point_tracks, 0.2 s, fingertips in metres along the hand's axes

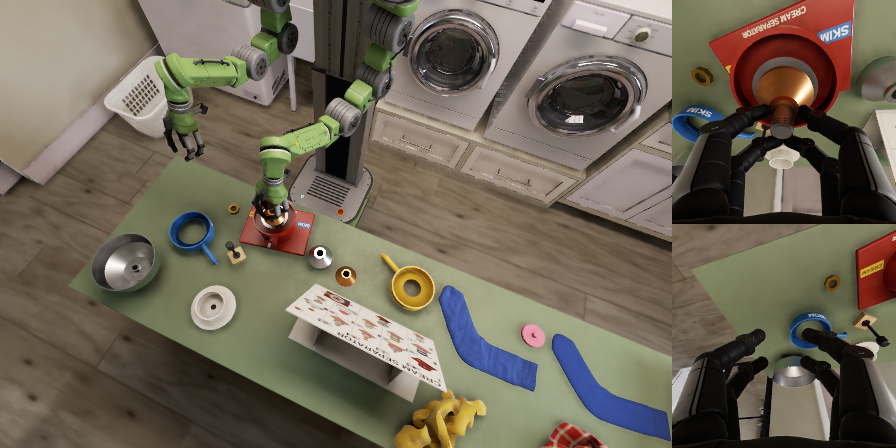R -477 -232 1020, -23 64 74, 80 55 -23, 40, tips 18 -28 147, 18 28 147, -18 27 146, -18 -28 146. L -215 -34 1037, -22 62 76, 85 50 -17, 28, tips 18 21 147, 18 -23 146, -18 -8 142, -18 7 142. Base. Camera 1080, 3 -43 -90
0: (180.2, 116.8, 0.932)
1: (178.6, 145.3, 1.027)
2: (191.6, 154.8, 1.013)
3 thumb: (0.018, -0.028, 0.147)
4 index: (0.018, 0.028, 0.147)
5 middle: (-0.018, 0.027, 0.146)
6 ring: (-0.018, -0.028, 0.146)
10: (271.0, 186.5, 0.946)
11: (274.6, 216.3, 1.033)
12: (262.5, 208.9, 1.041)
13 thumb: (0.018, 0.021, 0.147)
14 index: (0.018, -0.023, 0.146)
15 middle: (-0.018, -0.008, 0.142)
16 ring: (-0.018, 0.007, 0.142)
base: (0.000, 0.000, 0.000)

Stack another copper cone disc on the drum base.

0: (180.1, 116.9, 0.931)
1: (178.5, 145.4, 1.027)
2: (191.6, 154.9, 1.013)
4 index: (0.018, 0.029, 0.146)
5 middle: (-0.018, 0.028, 0.146)
6 ring: (-0.018, -0.028, 0.147)
10: (271.0, 186.9, 0.947)
11: (274.7, 216.5, 1.034)
12: (262.6, 209.1, 1.043)
13 thumb: (0.018, 0.022, 0.147)
14 index: (0.018, -0.024, 0.146)
15 middle: (-0.018, -0.009, 0.142)
16 ring: (-0.018, 0.008, 0.143)
